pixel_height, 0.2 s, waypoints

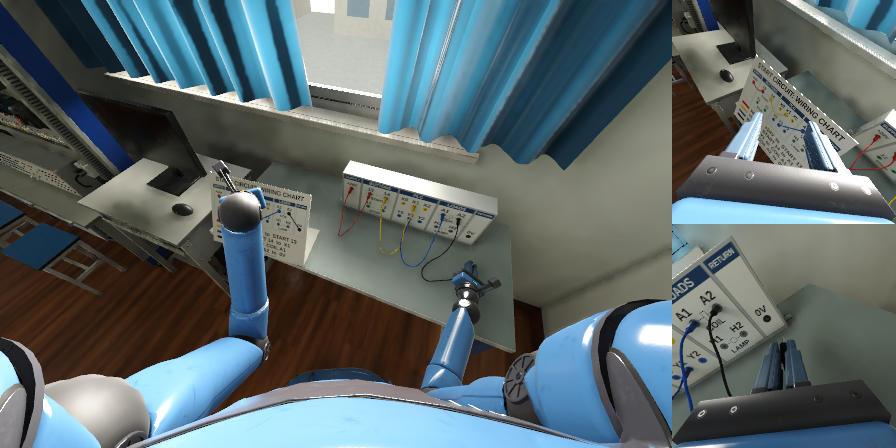R 501 779 404, 48 28 83, 77 31 -55, 11. L -254 465 456, -32 57 76, 92 0 39, 60. Base. Camera 847, 0 79 61, 100 0 0

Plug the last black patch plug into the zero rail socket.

R469260068491486504490 L244196382 B500500500
